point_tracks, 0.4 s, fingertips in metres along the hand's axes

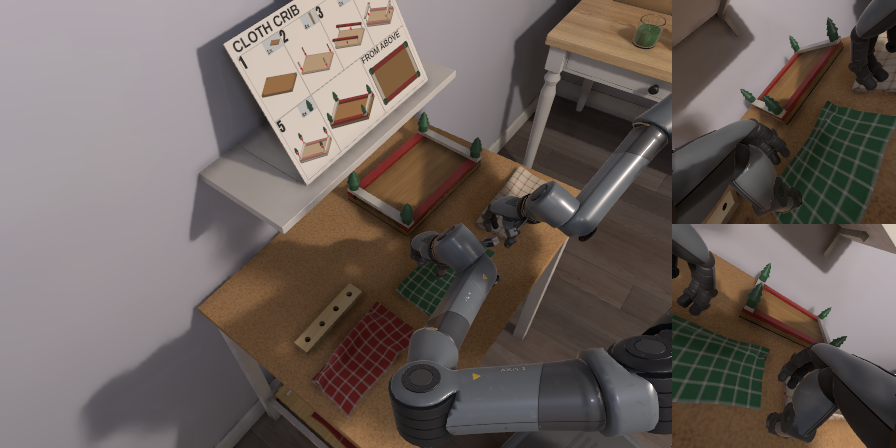R 395 24 1209, 11 66 74, -42 -65 64, 45, tips 16 16 123, 26 77 125, 6 77 124, -13 40 67. L 224 97 1170, 10 67 74, 41 65 -64, 44, tips 17 -16 124, 26 -77 124, 6 -77 124, -13 -40 66. Base. Camera 1058, -9 -63 -77
0: (505.7, 198.4, 1.120)
1: (507.2, 242.0, 1.188)
2: (490.5, 224.3, 1.230)
3 thumb: (0.016, 0.016, 0.123)
4 index: (0.026, 0.077, 0.125)
5 middle: (0.006, 0.077, 0.124)
6 ring: (-0.013, 0.040, 0.067)
10: (433.3, 230.9, 1.081)
11: (438.4, 274.3, 1.150)
12: (423.8, 254.9, 1.191)
13 thumb: (0.017, -0.016, 0.124)
14 index: (0.026, -0.077, 0.124)
15 middle: (0.006, -0.077, 0.124)
16 ring: (-0.013, -0.040, 0.066)
base: (0.000, 0.000, 0.000)

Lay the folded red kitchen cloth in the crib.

0: (492.0, 211.6, 1.101)
1: (492.4, 254.8, 1.172)
2: (477.9, 235.3, 1.213)
3 thumb: (0.017, 0.016, 0.123)
4 index: (0.026, 0.077, 0.124)
5 middle: (0.006, 0.078, 0.124)
10: (412.4, 240.0, 1.072)
11: (417.1, 282.8, 1.142)
12: (404.7, 262.0, 1.183)
